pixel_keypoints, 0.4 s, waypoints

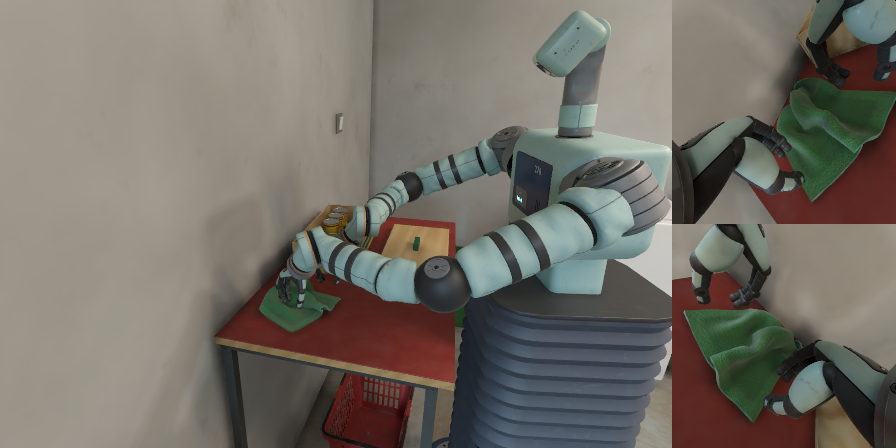R -19 149 1036, 0 94 35, -91 -14 39, 29, tips 13 19 104, 18 61 106, 3 60 105. L -104 187 937, 0 94 35, 70 25 -67, 30, tips 12 -18 104, 17 -60 105, 3 -61 105. Base. Camera 564, 0 -94 -34

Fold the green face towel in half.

R492547519499609519486604516t500500500i500500500m500500499 L454575520462645522451634516t500500500i500500500m500500500
